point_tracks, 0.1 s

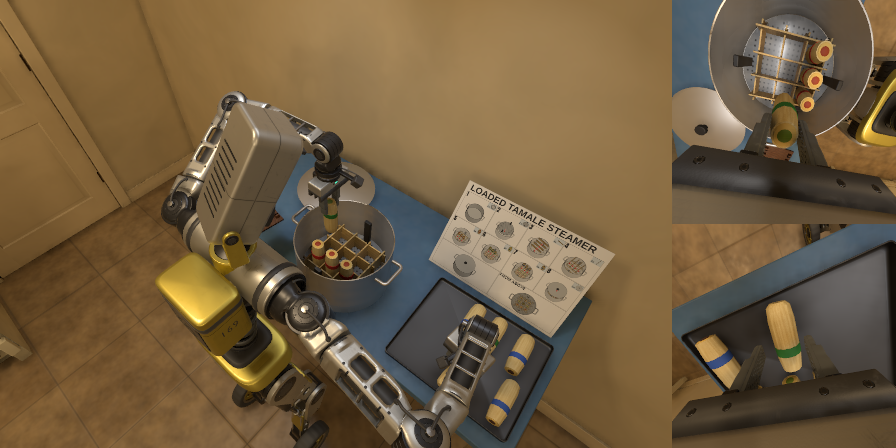R 321 370 1022, 1 64 77, -64 -58 50, 55. L -17 -51 1107, 2 64 77, -67 58 -47, 35. Base. Camera 1109, -2 -64 -77
0: (470.1, 347.1, 0.929)
1: (470.2, 376.5, 1.003)
2: (447.2, 354.5, 1.040)
10: (327.5, 173.6, 1.014)
11: (322.2, 210.4, 1.094)
12: (335.4, 199.5, 1.120)
base: (0.000, 0.000, 0.000)

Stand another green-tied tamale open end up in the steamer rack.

0: (469.6, 347.9, 0.932)
1: (469.9, 377.1, 1.006)
2: (447.0, 355.1, 1.043)
10: (326.8, 173.1, 1.015)
11: (322.1, 209.6, 1.096)
12: (334.3, 199.4, 1.119)
